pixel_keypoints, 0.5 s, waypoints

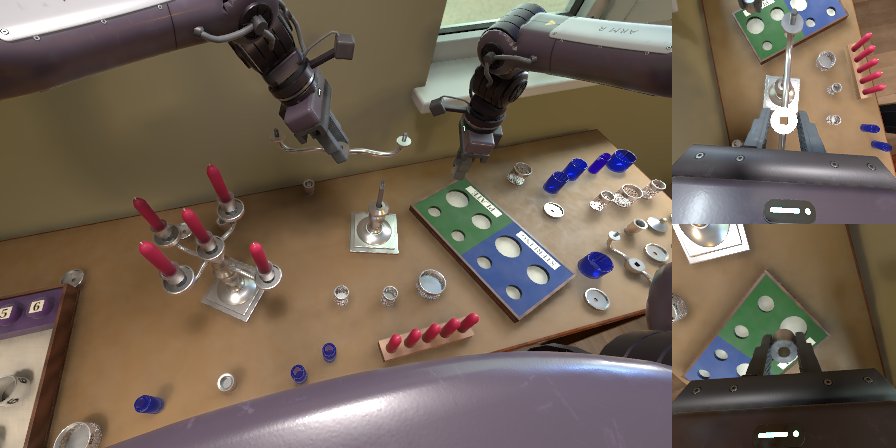R 276 -125 703, 0 56 83, 16 -82 55, 28. L 7 -133 546, 49 50 71, -5 83 -56, 33. Base. Camera 1440, 0 -55 -83

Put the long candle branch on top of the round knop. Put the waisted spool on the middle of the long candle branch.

R642350499622425502621406496 L503342546535428544535401535 B500500500
